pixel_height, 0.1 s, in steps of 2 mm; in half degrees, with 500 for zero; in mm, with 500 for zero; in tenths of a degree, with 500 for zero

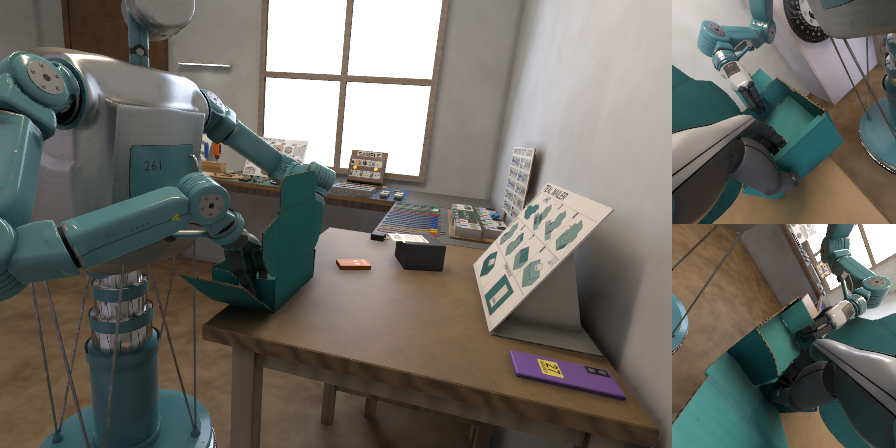R -137 313 696, 25 96 -7, 29 0 96, 0, tips 13 42 124, 19 53 125, 3 54 125. L -80 315 896, 0 100 0, 30 0 95, 33, tips 15 -31 125, 22 -80 126, 4 -80 125. Base. Camera 1152, 2 23 97, 100 -8 0

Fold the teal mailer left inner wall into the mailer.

R251291418500500501500t507528487i501480490m501490496 L292259418500500500481t502485495i499512498m500506499 B500500500
